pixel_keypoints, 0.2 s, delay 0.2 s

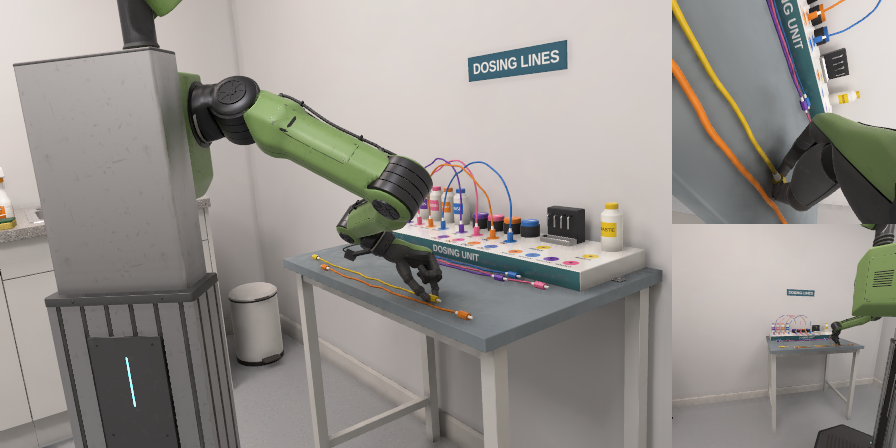R 204 153 1220, 39 85 -35, 86 -20 48, 1, tips 14 36 124, 16 59 125, 7 44 71, -10 40 63. Base. Camera 1220, -9 -98 -19

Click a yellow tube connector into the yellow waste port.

R567523498591594500596591497t503517494i503484494m500500495r500501496 B500500500
